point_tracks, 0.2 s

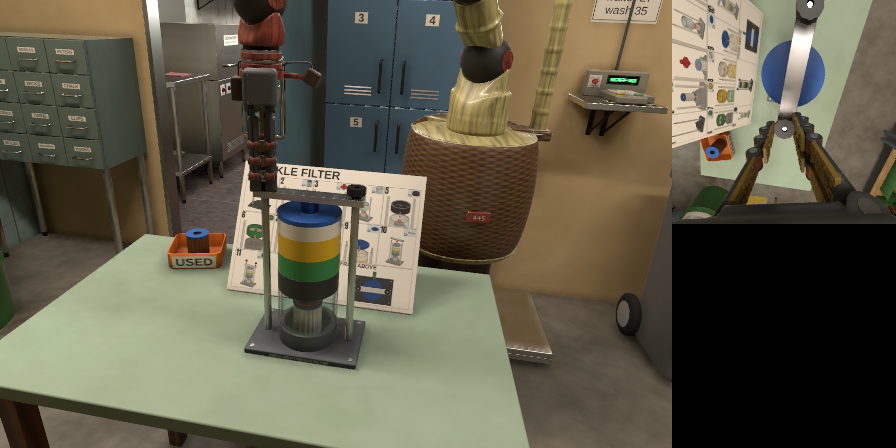R -122 -82 800, -3 92 40, 4 40 -92, 29. Camera 572, 4 -92 -40
0: (261.7, 103.8, 0.752)
1: (265.0, 170.9, 0.822)
2: (262.2, 179.6, 0.778)

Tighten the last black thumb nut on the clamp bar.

0: (261.8, 103.7, 0.753)
1: (267.8, 171.7, 0.818)
2: (259.6, 178.4, 0.783)
